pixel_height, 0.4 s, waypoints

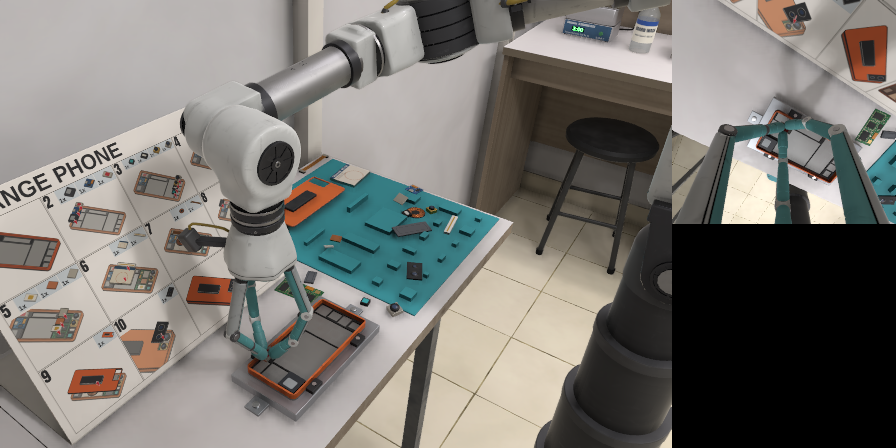R -77 578 552, 0 100 0, 58 0 82, 4, tips 0 -6 198, 9 3 198, -9 3 198. Base. Camera 626, 1 56 83, 100 -3 0

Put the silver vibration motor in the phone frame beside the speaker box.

R263352047500501500496t500500500i495499498m505499499 B500500500
